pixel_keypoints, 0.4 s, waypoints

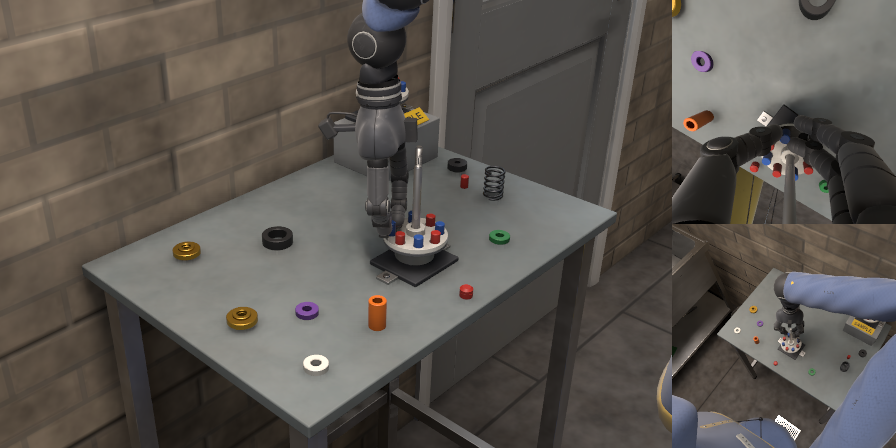R 71 -6 1236, 7 90 43, 21 -44 87, 10, tips 0 -14 175, 15 22 178, -15 15 175. Camera 686, -1 -87 -50

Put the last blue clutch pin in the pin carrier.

R544378501546498504549489497t500503499i500500500m500496498
